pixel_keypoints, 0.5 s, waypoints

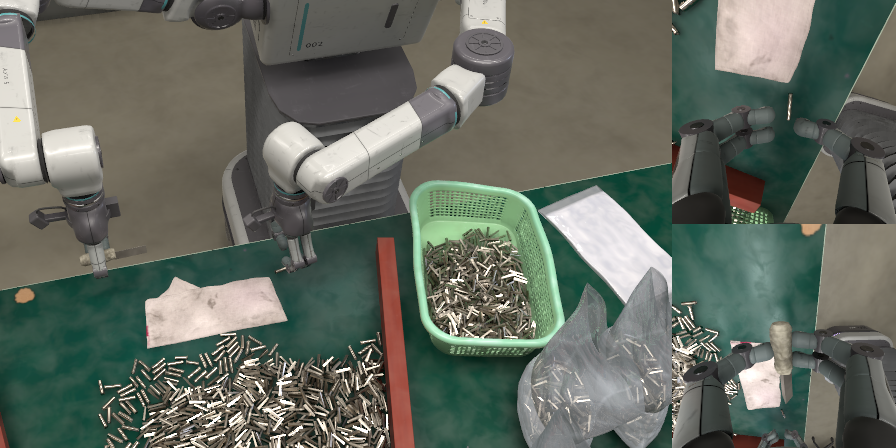R -376 58 1388, -5 65 76, -30 -73 61, 14, tips 0 -18 129, 12 14 130, -12 14 129. L -82 54 1487, -8 69 72, -48 -66 58, 18, tips 0 18 129, 12 -17 130, -12 -17 130. Camera 1215, 5 -65 -76

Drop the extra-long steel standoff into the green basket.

R252478500265560503264546497t500509496i500492497m500493497 L453498531t500500500i500500500m500500500
